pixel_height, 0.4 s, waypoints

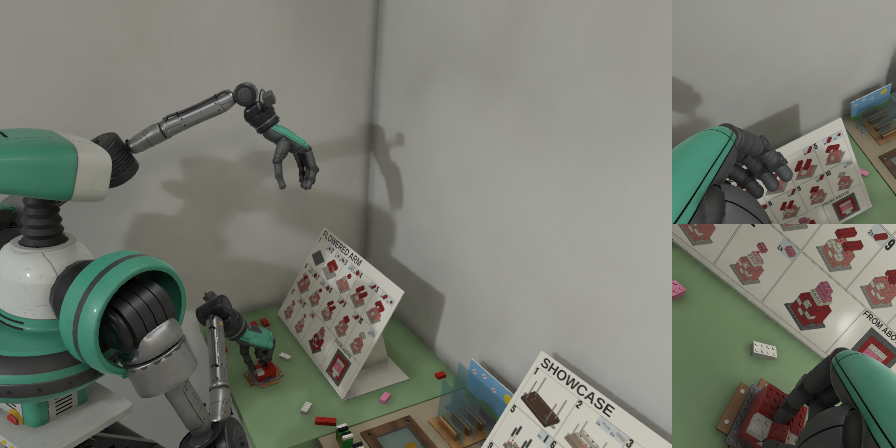R -167 839 1099, 0 100 2, 88 -1 48, 6, tips 15 31 125, 16 58 125, 7 45 63, -10 43 56, -22 42 51. L -79 378 1146, 5 94 -35, -91 -10 -40, 45, tips 15 -17 124, 21 -77 125, 4 -77 125, -13 -77 122, -28 -80 109. Base. Camera 878, 1 38 92, 100 -3 0

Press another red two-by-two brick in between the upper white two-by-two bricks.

R257362043500500500506t500496500i500504499m500500500r500500500l501500500 L294183500500500500501t500500500i500500500m500500500l500500500 B500500500
